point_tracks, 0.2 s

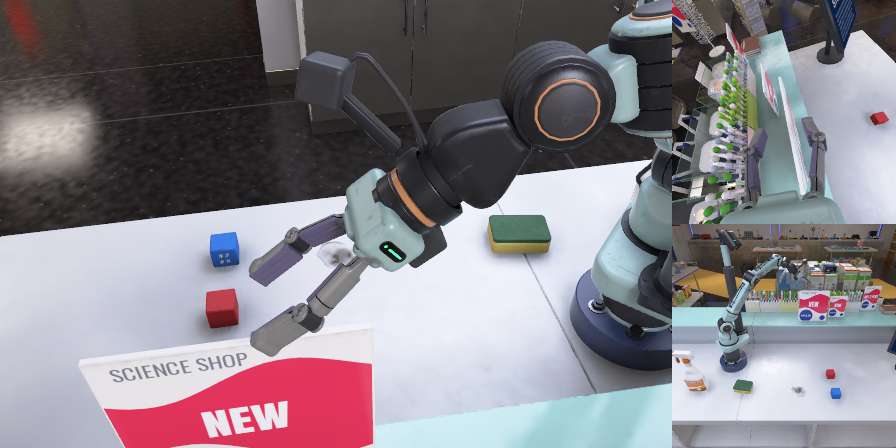R -39 47 379, -75 56 36, -12 -65 75, 46. Camera 721, -5 -75 -66
0: (425.9, 187.0, 0.335)
1: (275.4, 338.8, 0.354)
2: (270.6, 260.4, 0.403)

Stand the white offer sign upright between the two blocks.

0: (425.1, 187.8, 0.335)
1: (274.5, 339.5, 0.354)
2: (269.8, 261.0, 0.403)
